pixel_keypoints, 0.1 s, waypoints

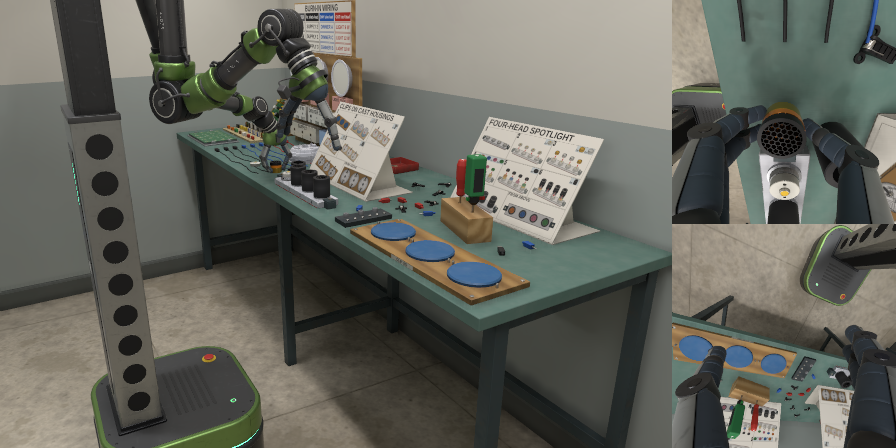R -59 -191 1268, -1 88 47, -82 -28 51, 126, tips 0 -75 146, 12 74 147, -12 74 147. L -223 -212 2171, 2 94 34, 91 -15 39, 36, tips 0 26 145, 12 -27 146, -12 -26 146. Base. Camera 1380, -2 -94 -34

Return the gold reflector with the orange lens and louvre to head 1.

R472287500499379499447359500t500500500i500500500m500500500 L443355477450403476439405479t500494498i500506499m500505499 B499500500
